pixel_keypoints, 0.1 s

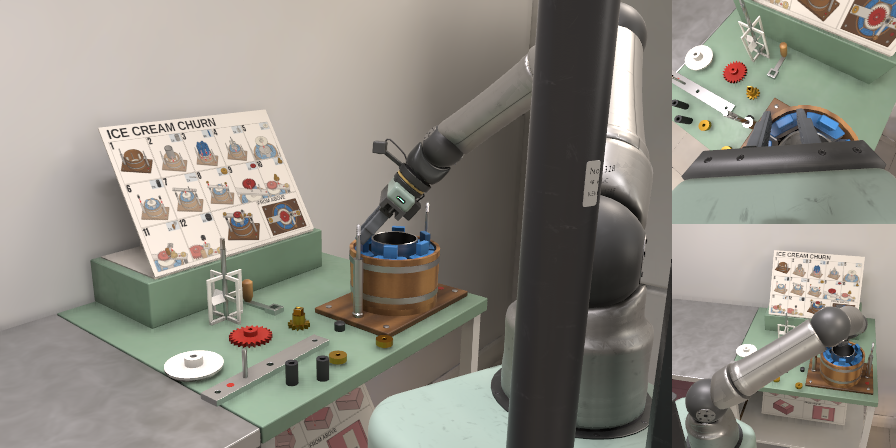R 53 18 1254, -64 72 27, 10 -27 96, 36. Base. Camera 512, -1 -96 -27

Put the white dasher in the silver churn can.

R554418490514496491516485491 B500500500
